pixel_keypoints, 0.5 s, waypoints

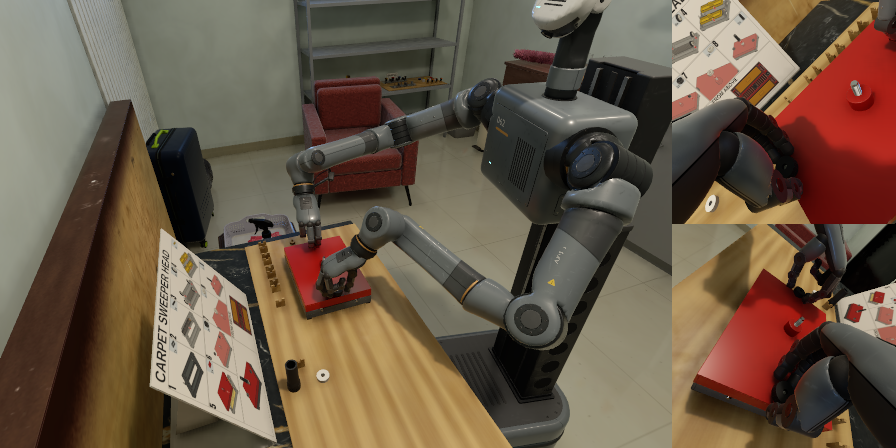R -66 45 1140, 2 83 56, 15 55 -82, 26, tips 16 25 123, 25 68 125, 6 66 124, -13 42 56. L 6 162 962, 4 83 56, 99 -11 9, 27, tips 17 -25 124, 25 -68 125, 6 -69 125, -13 -40 64. Base. Camera 748, -3 -83 -56

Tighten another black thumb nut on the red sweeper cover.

R475470500472518493481525508t501502500i499489500m500500500r500498510 L500538502505589510496601491t500498500i500508500m500507500r500500501 B500500500
